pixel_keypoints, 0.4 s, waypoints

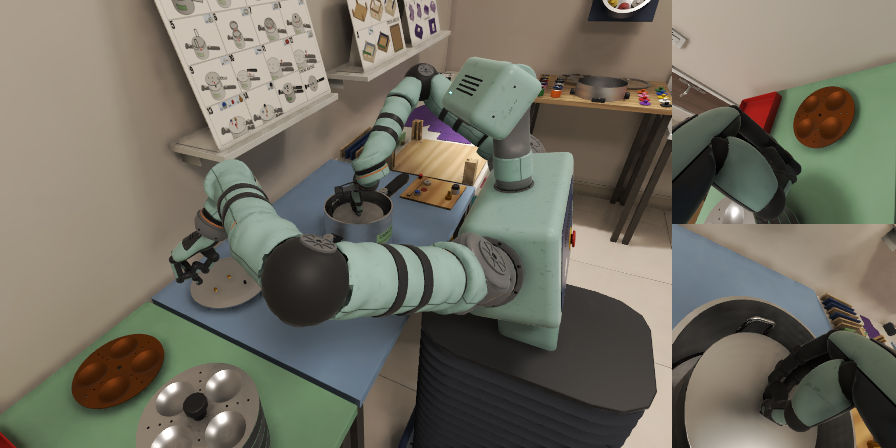R 60 -40 1068, 5 82 57, -16 -56 81, 14, tips 12 26 104, 20 52 105, 5 54 105. L -251 103 708, 5 83 56, 94 -23 25, 0, tips 18 -37 68, 15 -40 104, 5 -37 63. Base. Camera 685, -5 -83 -56

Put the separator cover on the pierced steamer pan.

R520420502522484498519472505t500496500i500504500m500504500 L345502500t500500500i500499500m500500500 B500500500
